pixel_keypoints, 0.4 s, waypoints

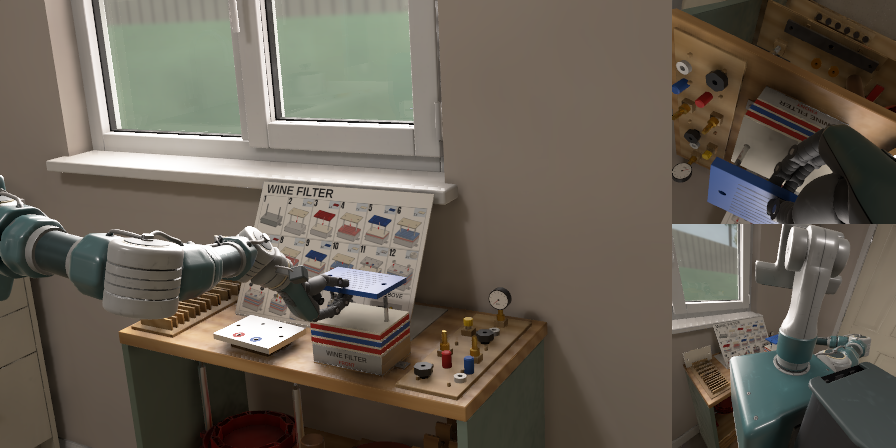R 12 119 1571, 75 -18 64, 3 97 24, 5, tips 15 37 125, 23 57 125, 6 57 125, -10 43 56, -22 42 51. Base. Camera 701, -7 -96 -27

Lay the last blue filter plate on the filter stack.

R455634503507602503507618502t501518493i499492498m499491496r500500500l500500500 B500500500
